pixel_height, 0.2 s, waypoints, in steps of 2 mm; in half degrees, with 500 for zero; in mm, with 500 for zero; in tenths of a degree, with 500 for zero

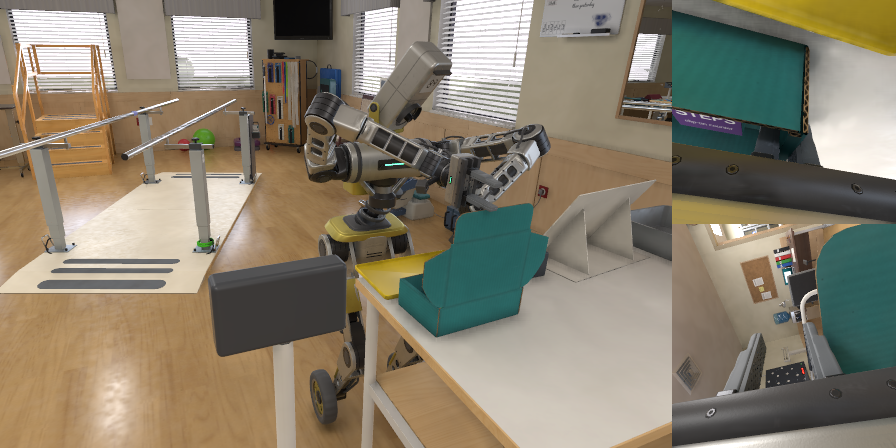R 324 269 892, 41 9 -91, -4 100 8, 40. L 412 565 1064, 19 88 -43, 91 0 41, 9. Base. Camera 1399, 0 35 94, 100 -1 0

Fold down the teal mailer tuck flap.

R488197562500500500504 L489283417500500500491
